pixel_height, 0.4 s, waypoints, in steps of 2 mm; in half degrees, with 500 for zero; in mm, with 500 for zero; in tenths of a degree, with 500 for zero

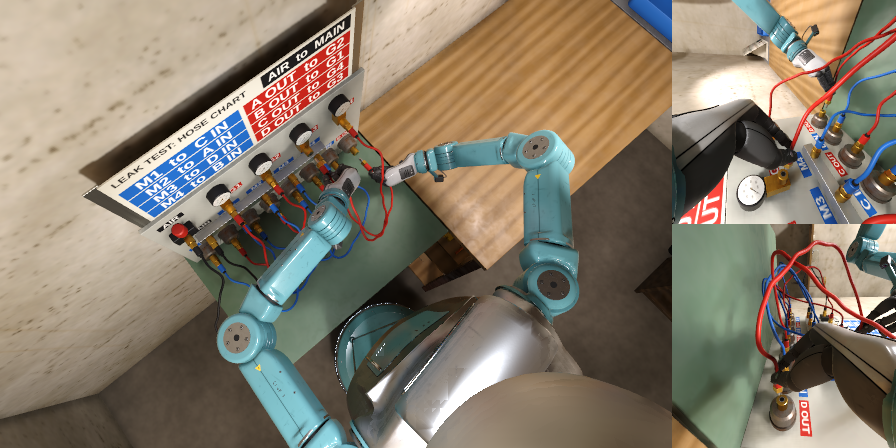R 115 1171 460, -64 66 40, -69 -26 -68, 0, tips 15 38 125, 17 55 126, 6 44 67. L -11 972 372, -45 73 52, -76 -1 -65, 0, tips 14 -35 125, 17 -53 126, 6 -44 68. Base. Camera 2104, 0 97 25, 100 0 0

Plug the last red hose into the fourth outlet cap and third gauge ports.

R372169468t501510497i501492497m500500500 L328173567t502491498i501511497m500500500 B500500500
